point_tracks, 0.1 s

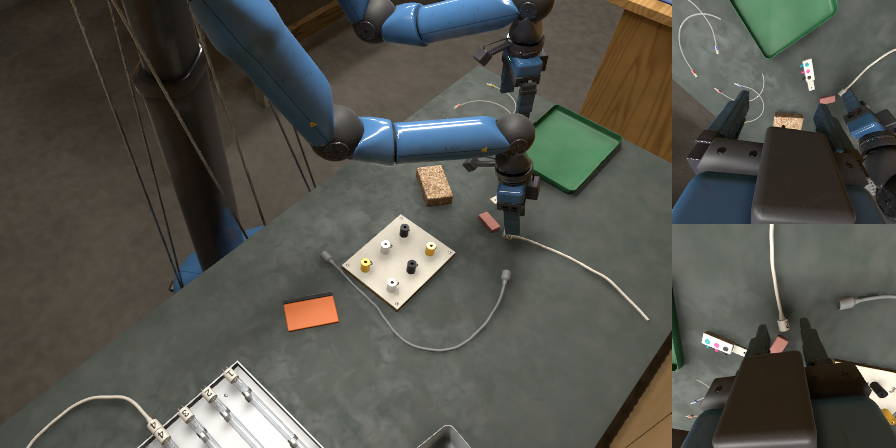R 371 -9 1159, 24 68 69, -38 72 -58, 45. L 376 -258 1181, 9 65 75, 8 75 -66, 94. Base. Camera 969, 0 -62 -78
0: (513.1, 176.0, 1.076)
1: (517.1, 207.7, 1.178)
2: (511.0, 230.2, 1.141)
10: (522.3, 50.5, 1.090)
11: (521.4, 117.6, 1.144)
12: (505.8, 84.8, 1.218)
base: (0.000, 0.000, 0.000)

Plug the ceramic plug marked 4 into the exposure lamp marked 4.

0: (514.0, 176.2, 1.080)
1: (518.1, 207.7, 1.182)
2: (512.0, 230.1, 1.145)
10: (522.0, 50.2, 1.090)
11: (521.1, 117.4, 1.143)
12: (505.5, 84.5, 1.218)
